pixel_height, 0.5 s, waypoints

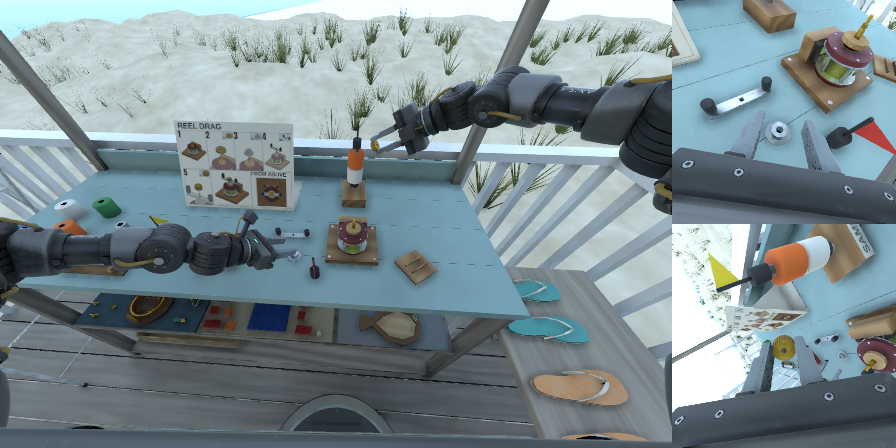R 117 292 592, -75 58 33, 47 81 -36, 26. L -143 509 405, 61 57 55, 67 0 -74, 46. Base. Camera 574, 0 72 70, 100 0 0

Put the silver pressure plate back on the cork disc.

R377143282500500500488 L289248047500500500497 B500500500
